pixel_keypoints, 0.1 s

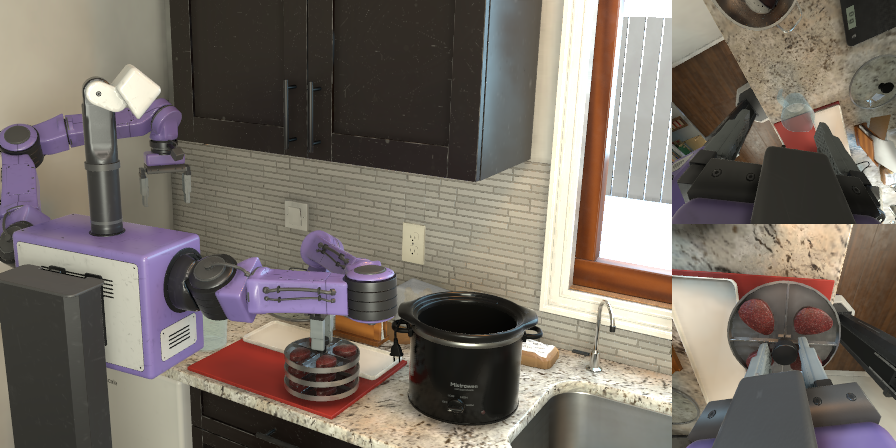R -31 259 1810, -1 96 27, -34 25 -91, 41. L -430 -62 2056, -1 96 27, 92 -10 38, 94. Base. Camera 1780, 1 -96 -27

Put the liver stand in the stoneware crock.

R485596500483663502488680498 L328393500
